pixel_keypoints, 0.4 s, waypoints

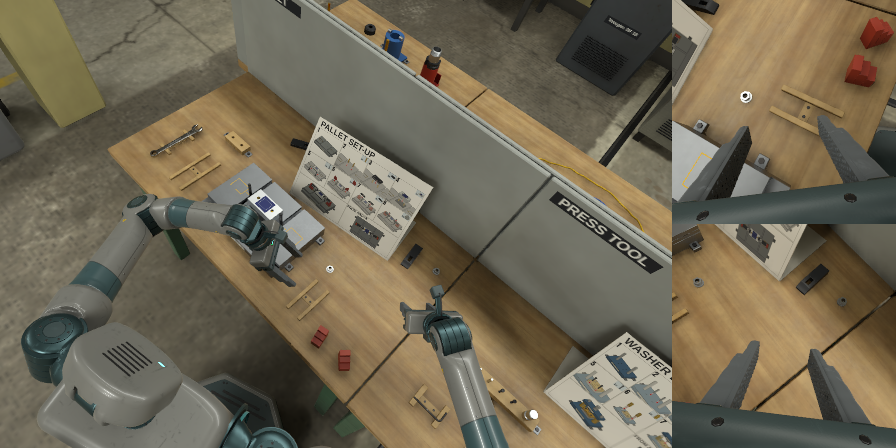R 215 226 1122, -9 -4 100, 99 5 9, 60. L -121 129 1202, 43 52 74, -16 85 -50, 82. Base. Camera 1239, 10 -50 -86

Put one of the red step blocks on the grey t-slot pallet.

R592641500 L467615471474674464493629463
